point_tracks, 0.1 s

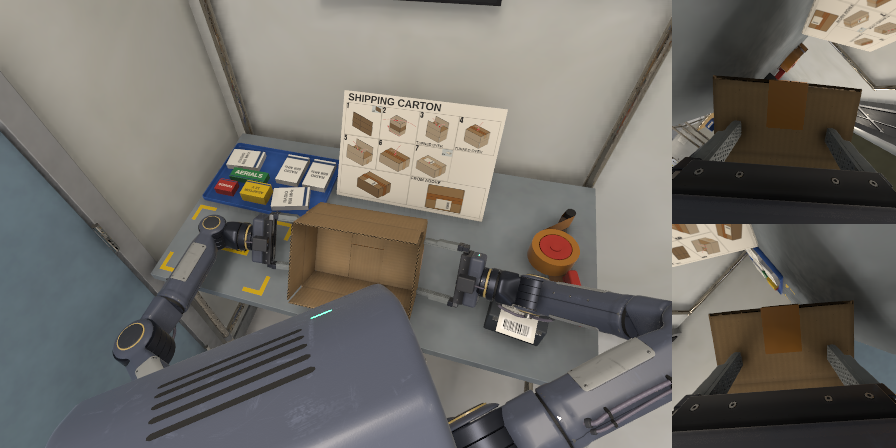R 202 97 964, -88 -21 42, -9 95 29, 110. L -79 49 1035, 99 12 -11, 9 -95 -29, 109. Base. Camera 1832, -10 -60 -79
0: (480.0, 280.4, 0.914)
1: (429.5, 238.9, 0.945)
2: (420.9, 292.4, 0.983)
10: (254.2, 236.8, 1.048)
11: (304.0, 217.6, 1.016)
12: (300.5, 267.9, 1.053)
base: (0.000, 0.000, 0.000)

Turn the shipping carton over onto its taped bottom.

0: (475.3, 279.1, 0.909)
1: (427.0, 239.9, 0.975)
2: (416.4, 296.5, 0.968)
10: (256.3, 234.1, 1.050)
11: (309.7, 218.2, 1.049)
12: (298.7, 270.2, 1.042)
